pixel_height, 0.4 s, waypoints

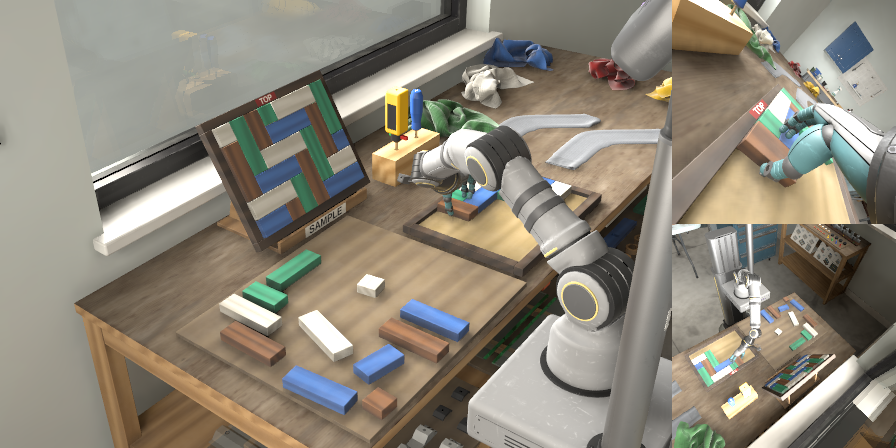R 243 922 1592, 15 96 21, 61 -26 74, 51, tips 13 8 105, 17 71 106, 4 71 105. Base. Camera 959, -2 52 85, 100 3 0

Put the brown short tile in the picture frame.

R458197048500500500499t500500500i500500500m500501500 B500500500
